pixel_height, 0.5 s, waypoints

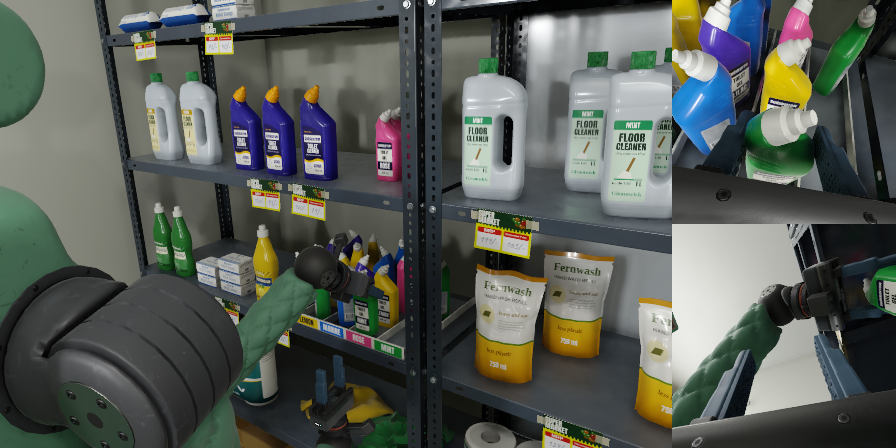R -49 644 1052, 0 -100 0, 55 0 84, 55. L 45 524 1180, 52 56 64, 78 0 -63, 55. Base. Camera 642, -2 29 96, 100 6 0

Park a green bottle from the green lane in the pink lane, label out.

R329367000500500500500 L366298098497500502514 B500500500
